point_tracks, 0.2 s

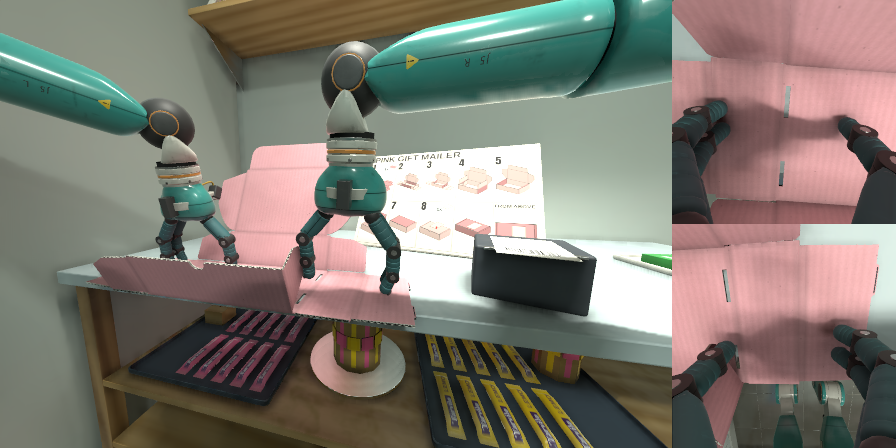R 15 69 314, -2 96 28, 97 8 -21, 92, tips 0 -55 146, 12 54 147, -12 54 147. L -248 71 419, 3 93 36, 98 5 -21, 104, tips 0 61 145, 12 -60 147, -12 -60 147. Base. Head 14 8. Camera 948, 0 -99 -14
0: (349.0, 186.4, 0.280)
1: (307.9, 267.6, 0.325)
2: (386.7, 277.8, 0.302)
3: (0.000, -0.055, 0.146)
4: (0.012, 0.054, 0.147)
5: (-0.012, 0.054, 0.147)
10: (185.7, 198.5, 0.376)
11: (231.6, 263.9, 0.406)
12: (175.2, 258.0, 0.432)
13: (0.000, 0.061, 0.145)
14: (0.012, -0.060, 0.147)
15: (-0.012, -0.060, 0.147)
base: (0.000, 0.000, 0.000)
head: (0.244, 0.140)

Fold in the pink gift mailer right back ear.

0: (385.7, 185.8, 0.282)
1: (338.9, 267.2, 0.325)
2: (419.2, 274.5, 0.310)
4: (0.012, 0.053, 0.147)
5: (-0.012, 0.053, 0.147)
10: (188.2, 209.7, 0.379)
11: (232.6, 275.5, 0.407)
12: (173.6, 266.4, 0.434)
13: (0.000, 0.066, 0.145)
15: (-0.012, -0.061, 0.147)
